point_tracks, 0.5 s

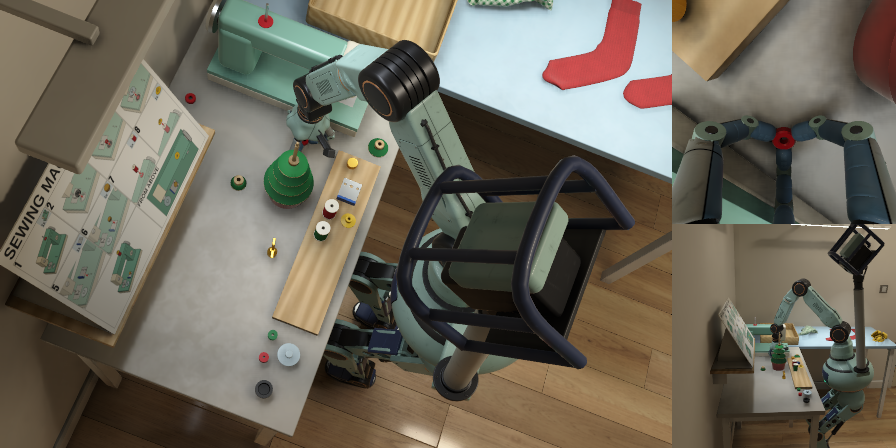R -76 -192 1810, -15 32 94, -99 -4 -14, 20, tips 0 -18 132, 16 9 132, -15 9 132. Base. Camera 1637, 14 -33 -93
0: (308.2, 117.2, 1.697)
1: (310.8, 140.8, 1.812)
2: (293.5, 139.9, 1.807)
3: (0.000, -0.018, 0.132)
4: (0.016, 0.009, 0.132)
5: (-0.015, 0.009, 0.132)
base: (0.000, 0.000, 0.000)

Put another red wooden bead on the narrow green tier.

0: (310.1, 108.4, 1.656)
1: (309.2, 133.3, 1.770)
2: (298.6, 131.9, 1.767)
3: (0.000, -0.012, 0.128)
4: (0.005, 0.003, 0.125)
5: (-0.005, 0.003, 0.125)
